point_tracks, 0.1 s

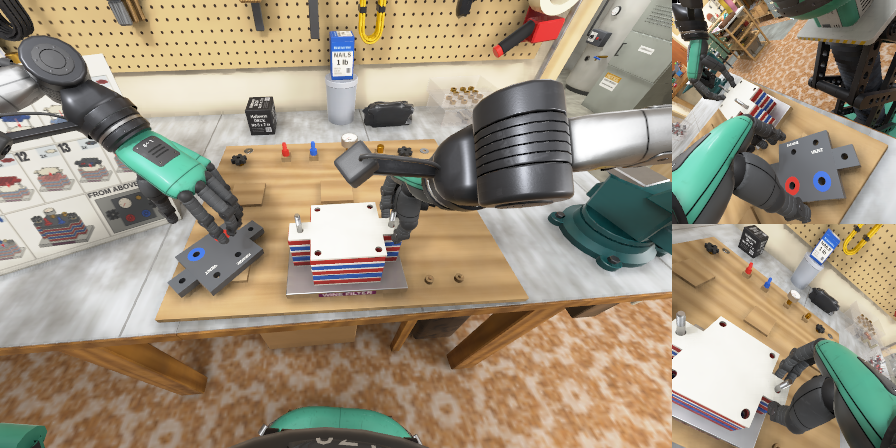R 87 -1 380, -5 65 76, -6 -76 64, 29, tips 16 25 124, 24 68 125, 6 69 125, -10 43 56, -22 42 51. L -214 2 396, 1 68 74, -94 -26 24, 89, tips 15 6 125, 21 -97 127, 4 -99 125, -13 -100 121, -27 -97 106. Base. Head 3 44. Camera 394, 0 -66 -75
0: (417.7, 153.5, 0.288)
1: (397.3, 235.7, 0.364)
2: (390.6, 210.5, 0.395)
3: (0.016, 0.025, 0.124)
4: (0.024, 0.068, 0.125)
5: (0.006, 0.069, 0.125)
6: (-0.010, 0.043, 0.056)
7: (-0.022, 0.042, 0.051)
10: (156.0, 156.8, 0.308)
11: (169.0, 215.3, 0.409)
12: (225.6, 233.5, 0.383)
13: (0.015, 0.006, 0.125)
14: (0.021, -0.097, 0.127)
15: (0.004, -0.099, 0.125)
16: (-0.013, -0.100, 0.121)
17: (-0.027, -0.097, 0.106)
base: (0.000, 0.000, 0.000)
head: (0.054, 0.766)

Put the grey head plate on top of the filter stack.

0: (417.8, 153.3, 0.288)
1: (397.5, 236.4, 0.363)
2: (390.4, 209.8, 0.396)
3: (0.016, 0.024, 0.124)
4: (0.024, 0.071, 0.125)
5: (0.006, 0.071, 0.125)
6: (-0.011, 0.042, 0.056)
7: (-0.022, 0.041, 0.051)
14: (0.021, -0.101, 0.126)
15: (0.004, -0.099, 0.126)
16: (-0.012, -0.100, 0.121)
17: (-0.028, -0.099, 0.105)
head: (0.053, 0.764)
